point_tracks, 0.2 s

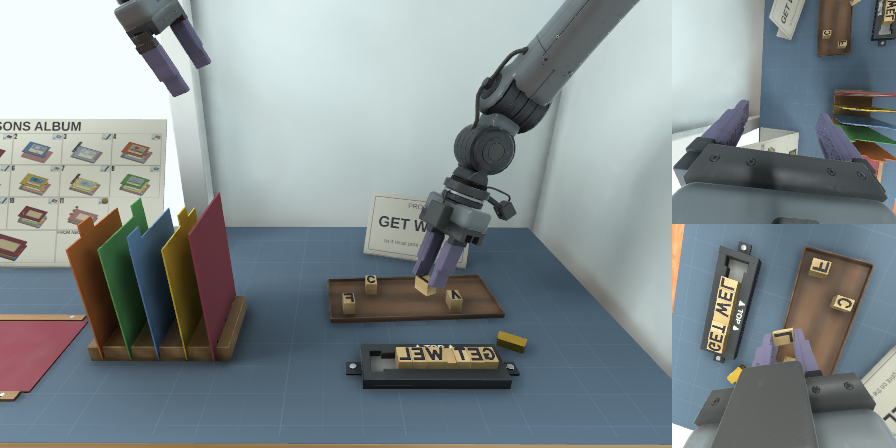R 150 79 695, -33 92 23, -47 -37 80, 29. L -235 -243 702, 39 70 60, -11 68 -73, 94. Base. Camera 442, 0 -91 -41
0: (459.1, 202.8, 0.667)
1: (439.5, 280.2, 0.675)
2: (419.6, 266.0, 0.714)
10: (139.4, -4.6, 0.630)
11: (175.2, 87.2, 0.660)
12: (200.2, 56.9, 0.743)
base: (0.000, 0.000, 0.000)

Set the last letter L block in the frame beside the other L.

0: (445.0, 203.6, 0.661)
1: (434.9, 283.2, 0.665)
2: (412.2, 274.2, 0.688)
10: (139.0, -4.7, 0.630)
11: (174.7, 87.1, 0.660)
12: (199.9, 56.9, 0.743)
